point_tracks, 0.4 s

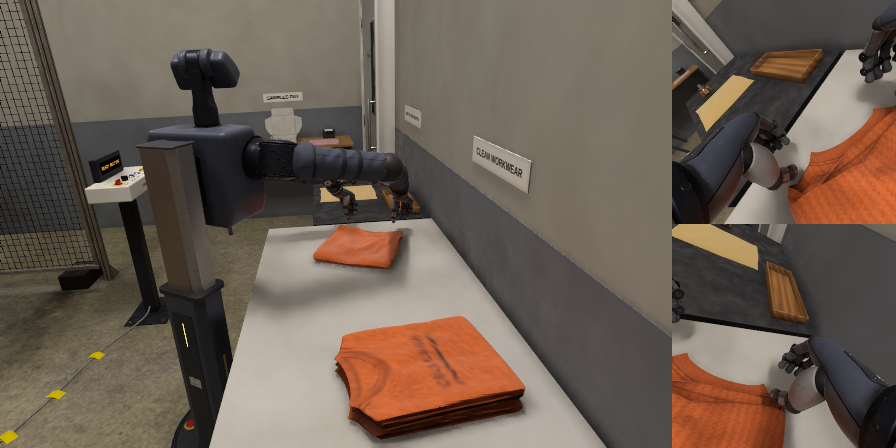R 249 -27 1741, -9 90 43, 43 -35 83, 33, tips 15 23 125, 21 71 125, 4 71 125, -12 72 121, -28 73 109. L 65 -42 1808, 19 94 29, -46 35 -81, 33, tips 15 -23 125, 21 -71 125, 4 -71 126, -13 -69 122, -27 -72 110. Base. Camera 1499, -5 -93 -36
0: (399.3, 189.6, 1.689)
1: (392.8, 218.8, 1.719)
2: (396.8, 214.4, 1.763)
3: (0.015, 0.023, 0.125)
4: (0.021, 0.071, 0.125)
5: (0.004, 0.071, 0.125)
6: (-0.012, 0.072, 0.121)
7: (-0.028, 0.073, 0.109)
10: (345.0, 186.6, 1.772)
11: (347.4, 215.4, 1.786)
12: (352.7, 211.4, 1.829)
13: (0.015, -0.023, 0.125)
14: (0.021, -0.071, 0.125)
15: (0.004, -0.071, 0.126)
16: (-0.013, -0.069, 0.122)
17: (-0.027, -0.072, 0.110)
base: (0.000, 0.000, 0.000)

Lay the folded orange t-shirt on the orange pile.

0: (398.5, 190.0, 1.682)
1: (390.6, 220.1, 1.694)
2: (395.8, 215.6, 1.755)
3: (0.015, 0.014, 0.125)
4: (0.021, 0.079, 0.125)
5: (0.004, 0.079, 0.125)
6: (-0.012, 0.080, 0.121)
7: (-0.028, 0.082, 0.109)
10: (343.8, 187.1, 1.761)
11: (344.5, 216.7, 1.759)
12: (351.3, 212.7, 1.817)
13: (0.015, -0.016, 0.124)
14: (0.021, -0.078, 0.125)
15: (0.004, -0.078, 0.126)
16: (-0.013, -0.079, 0.122)
17: (-0.027, -0.081, 0.109)
base: (0.000, 0.000, 0.001)
